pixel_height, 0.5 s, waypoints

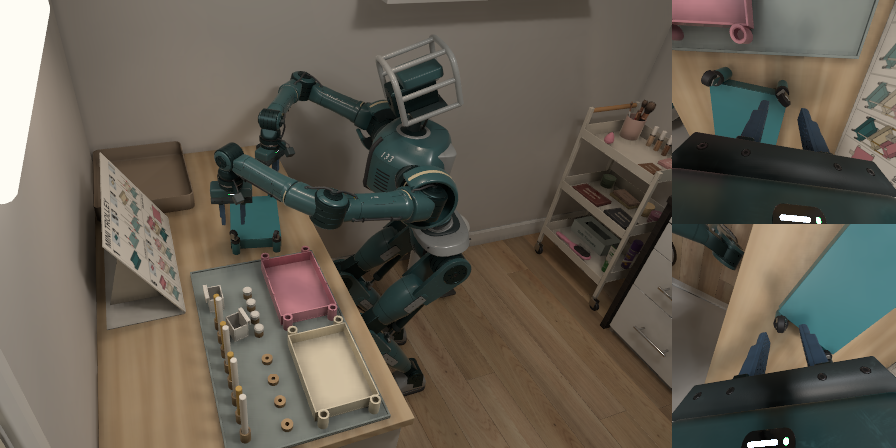R -151 943 1438, -1 100 -1, -47 -1 -88, 42. L -232 925 1185, -1 100 1, -99 -1 -16, 42. Base. Camera 1049, 4 61 79, 100 -7 0

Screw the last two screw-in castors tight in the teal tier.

R270177105500500500500 L233224106500443499500 B500500500
